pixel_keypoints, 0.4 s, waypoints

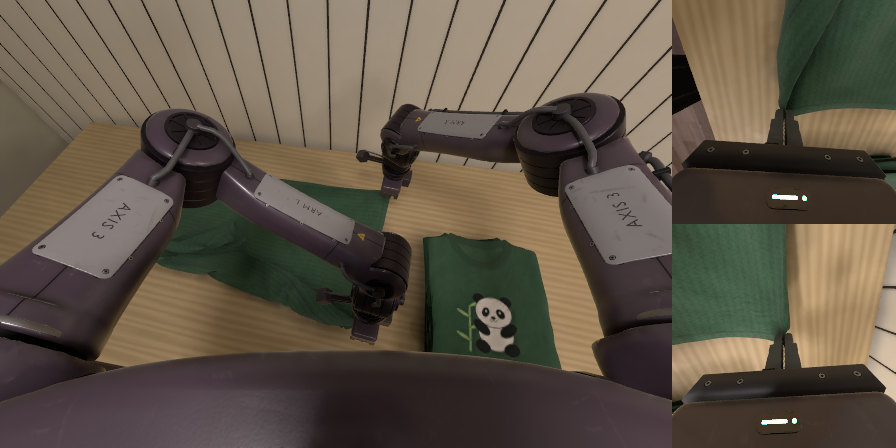R 153 -90 824, 3 37 93, 25 -90 35, 2. L 63 220 630, 0 53 85, 26 -82 51, 2. Base. Head 0 58. Camera 736, 0 -53 -85

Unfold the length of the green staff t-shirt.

R559427520552460521554454517 L539628526533644519531653525 B500500500 E499500
